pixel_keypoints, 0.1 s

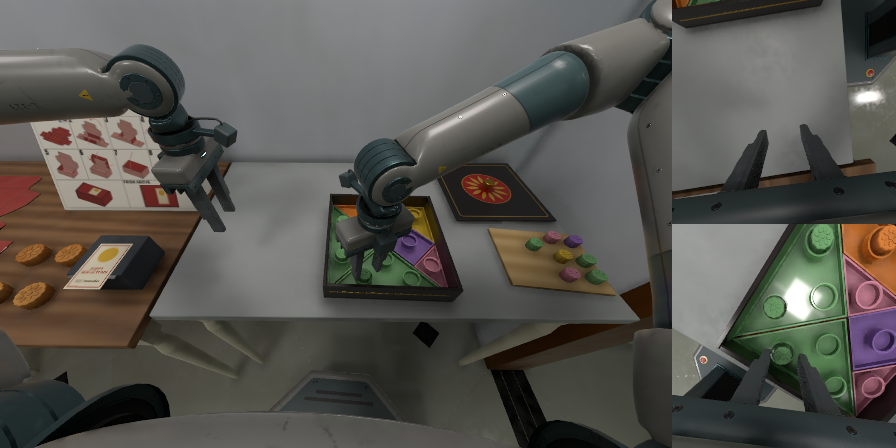R 67 100 497, 0 65 76, 91 -31 27, 40. L -247 -17 491, 0 66 75, -4 75 -66, 49. Base. Camera 1289, 0 -66 -75

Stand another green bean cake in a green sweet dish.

R563492452 L362418499 B500500500
